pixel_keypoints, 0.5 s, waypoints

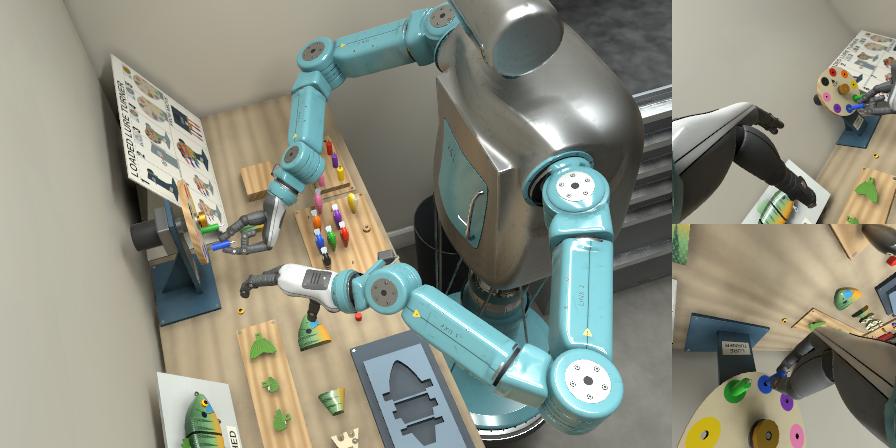R -219 38 1329, -94 32 -10, 31 94 12, 0, tips 15 36 124, 16 59 125, 7 44 63. L -90 128 1084, -44 48 76, 87 44 23, 96, tips 15 12 123, 21 -106 124, 4 -106 125. Base. Camera 1182, -8 -62 -78

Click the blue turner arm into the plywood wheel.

R442500498384524499387534498t503513496i502487495m500501499 L474569500 B500500500
